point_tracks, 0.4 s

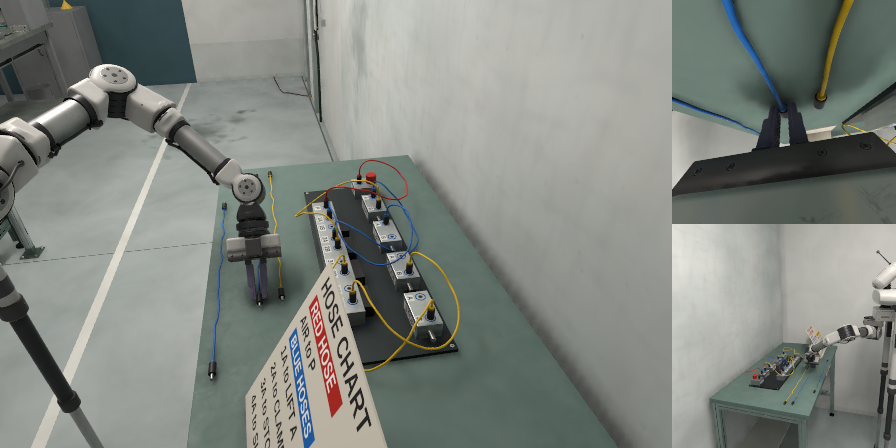R -163 147 936, 12 99 -12, 99 -10 13, 12. Base. Camera 648, -2 -84 -55
0: (252.7, 236.4, 0.950)
1: (250.3, 293.4, 0.934)
2: (265.6, 291.6, 0.938)
base: (0.000, 0.000, 0.000)

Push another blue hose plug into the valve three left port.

0: (253.2, 215.8, 0.927)
1: (251.3, 273.6, 0.916)
2: (261.0, 272.9, 0.917)
